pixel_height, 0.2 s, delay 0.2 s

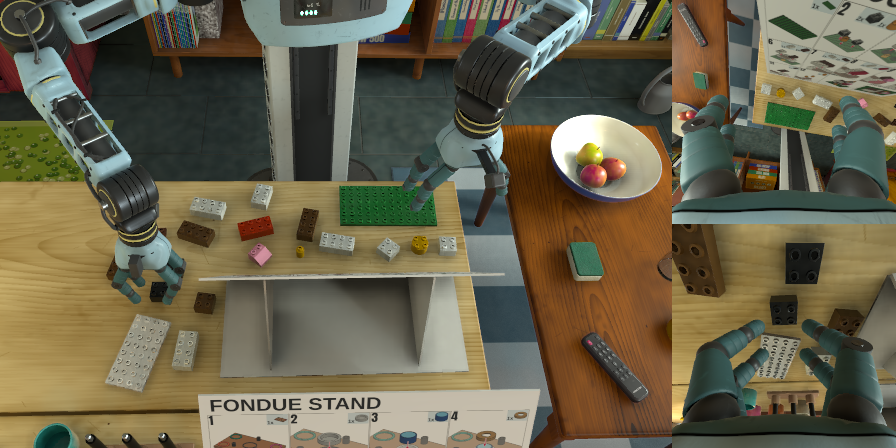R -280 948 499, 0 98 -20, 100 0 -1, 37, tips 19 -27 131, 19 26 131, -19 26 131, -19 -26 131. L 202 711 552, 0 100 0, -97 0 -23, 112, tips 19 66 131, 19 -66 131, -19 -66 131, -19 66 131. Base. Camera 1001, 3 83 56, 100 -4 0

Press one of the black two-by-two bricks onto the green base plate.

R153289049499500500502t500499500i500501500m500501500r500499500 L455185290500500500500
